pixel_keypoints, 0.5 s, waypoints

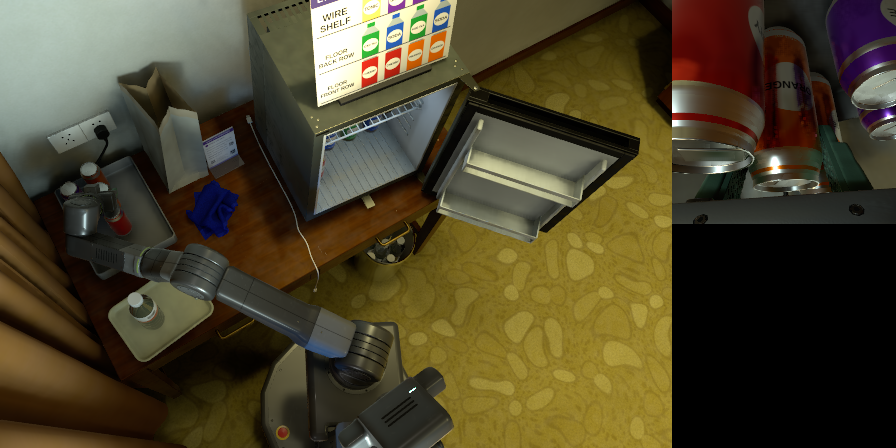R -645 -85 1574, -15 -30 94, -99 8 -13, 52. Base. Camera 2343, 9 -38 -92

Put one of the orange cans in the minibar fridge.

R245434404269416411243419410 B500500500
